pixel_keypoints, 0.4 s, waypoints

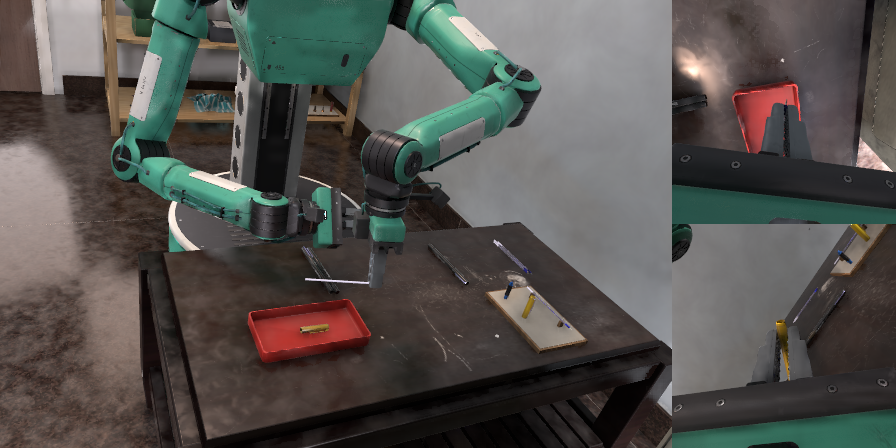R 75 -8 1081, 96 3 28, 3 98 -22, 9. L 65 90 900, -9 91 40, 9 41 -91, 3. Base. Camera 641, 17 -85 -51

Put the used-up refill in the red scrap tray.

R478489500536485499537500501 L529536497517630515513620507 B500500500
